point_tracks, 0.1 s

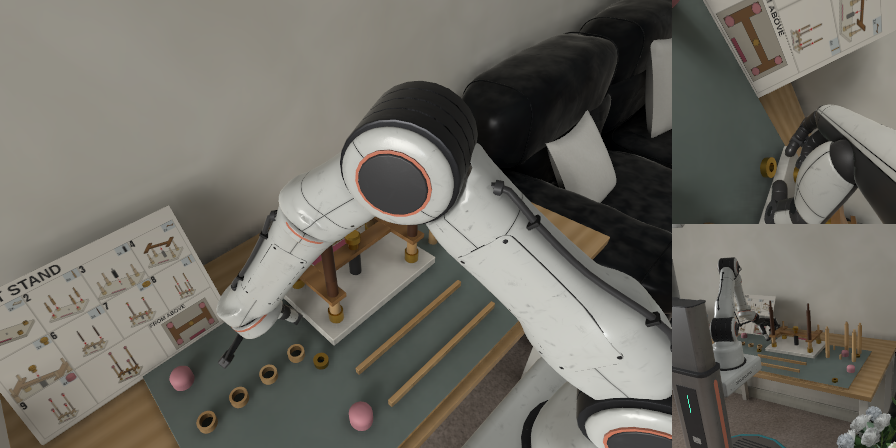R -118 184 946, 47 38 80, -65 -47 60, 25, tips 23 34 154, 24 99 156, 9 62 105, -14 57 94, -30 55 85. Base. Camera 781, -9 -76 -65
0: (250.8, 289.7, 0.851)
1: (289.4, 308.4, 0.933)
2: (278.1, 297.0, 0.960)
3: (0.023, 0.034, 0.154)
4: (0.024, 0.099, 0.156)
5: (0.009, 0.062, 0.105)
6: (-0.014, 0.057, 0.094)
7: (-0.030, 0.055, 0.085)
base: (0.000, 0.000, 0.000)

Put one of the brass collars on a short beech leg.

0: (251.3, 290.2, 0.851)
1: (289.5, 308.9, 0.934)
2: (278.3, 297.5, 0.961)
3: (0.023, 0.034, 0.155)
4: (0.023, 0.099, 0.156)
